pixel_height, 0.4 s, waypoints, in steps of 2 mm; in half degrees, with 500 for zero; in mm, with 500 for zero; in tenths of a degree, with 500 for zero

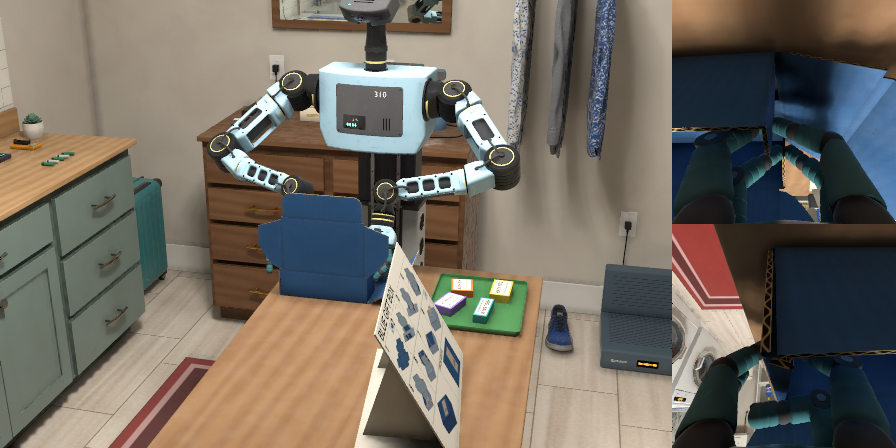R -132 940 2108, -9 82 -57, 97 -5 -23, 9, tips 18 -15 132, 19 10 127, -19 -19 84, -19 -49 131. L 90 942 2066, -15 89 -43, 95 0 -31, 0, tips 18 -6 122, 19 -19 128, -19 -7 127, -19 7 127. Base. Camera 1842, 0 36 93, 100 1 0

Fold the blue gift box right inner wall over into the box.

R289272448500499498492t500516494i500496498m500497506r500500500 L374278449500499499500t500480480i500524490m500516491r500484491 B500501499
